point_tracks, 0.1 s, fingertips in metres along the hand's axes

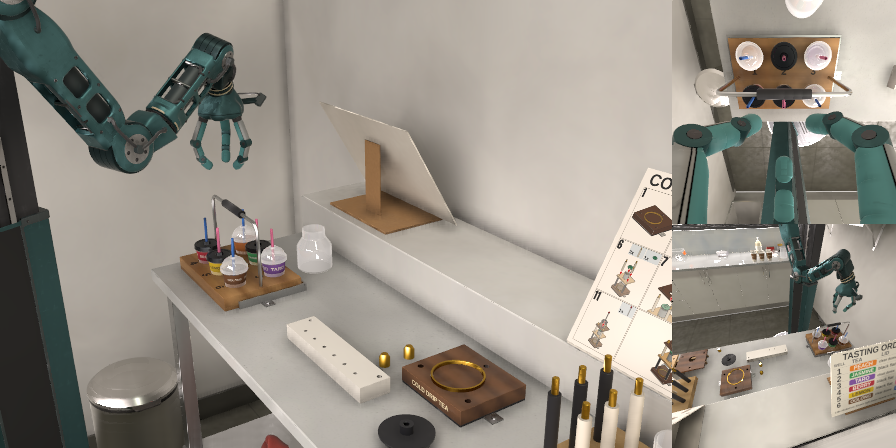R -237 -134 1627, 0 94 34, 1 34 -94, 50, tips 0 -34 152, 29 17 152, -29 17 152. Base. Camera 736, -3 -93 -36
0: (219.6, 102.8, 1.586)
1: (224.8, 155.0, 1.660)
2: (220.7, 163.8, 1.594)
3 thumb: (0.000, -0.034, 0.152)
4 index: (0.029, 0.017, 0.152)
5 middle: (-0.029, 0.017, 0.152)
base: (0.000, 0.000, 0.000)

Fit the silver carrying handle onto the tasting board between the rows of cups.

done
